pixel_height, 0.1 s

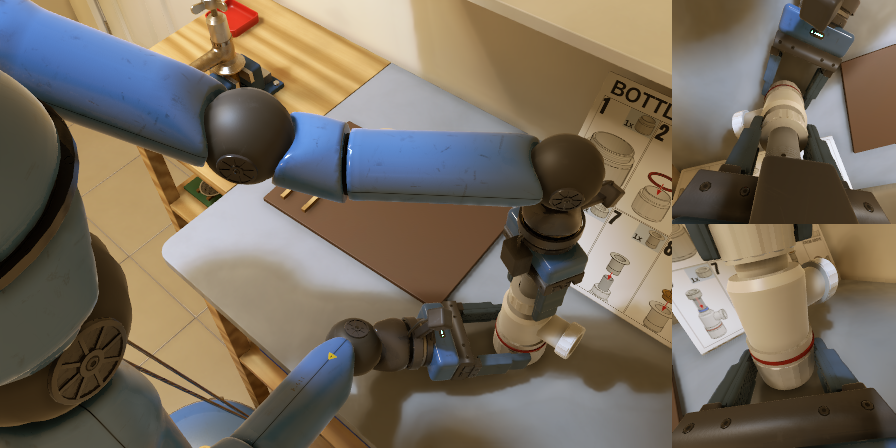R 163 854 447, 96 24 15, 16 0 -99, 67. L 177 741 450, -1 100 0, -34 0 94, 51. Camera 884, -7 79 61, 100 9 0

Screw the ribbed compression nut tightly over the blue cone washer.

R509335031500500500491 L531290143500522500514
